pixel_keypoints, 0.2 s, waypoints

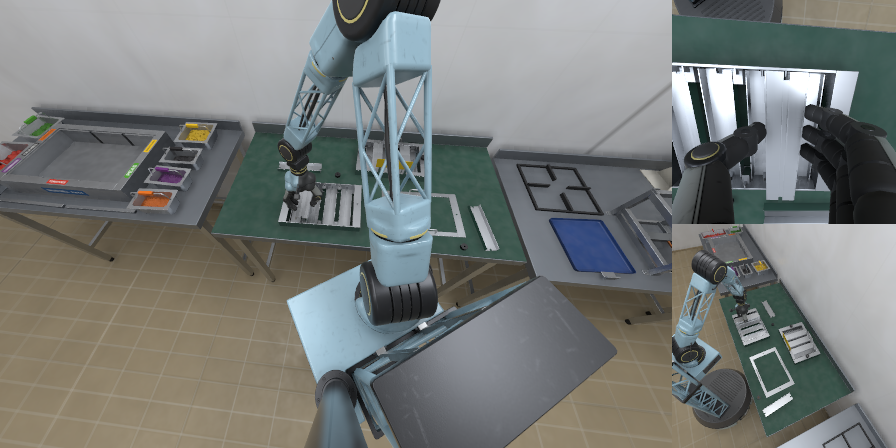R -135 -94 946, -1 55 83, -100 -8 4, 46, tips 0 -35 176, 30 33 178, 0 33 178, -30 34 178. Base. Camera 836, 0 -51 -86

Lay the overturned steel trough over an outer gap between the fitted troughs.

R464437508473467508462466507t500508498i500495499m500494499r500495499 B500500499
